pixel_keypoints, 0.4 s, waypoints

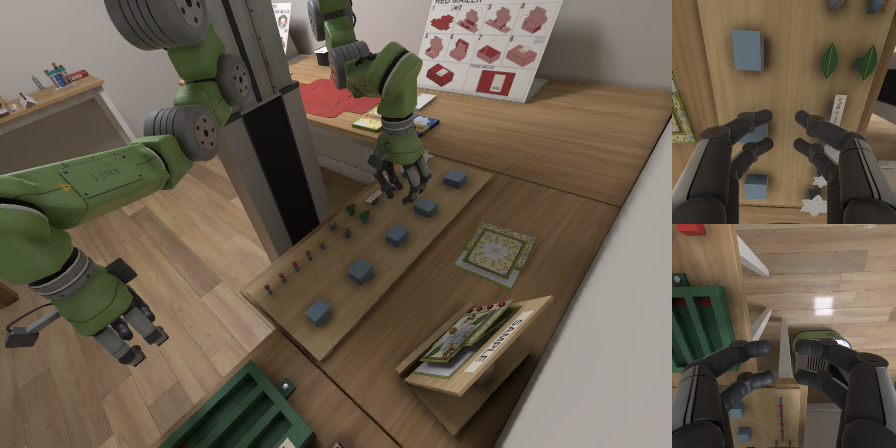R -289 172 493, 20 70 69, -70 -38 60, 22, tips 18 -19 131, 18 19 130, -18 19 131, -18 -19 130. L 146 -71 710, 19 73 66, -72 -36 60, 24, tips 18 19 146, 18 -21 146, -18 -20 146, -18 20 146. Base. Camera 1312, -18 -72 -67

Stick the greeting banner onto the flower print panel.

R254601499315678502307655497t500499500i500500500m500500499r500500500 L536365559535431551547438558t500500501i500502500m500500500r500500500 B500500500
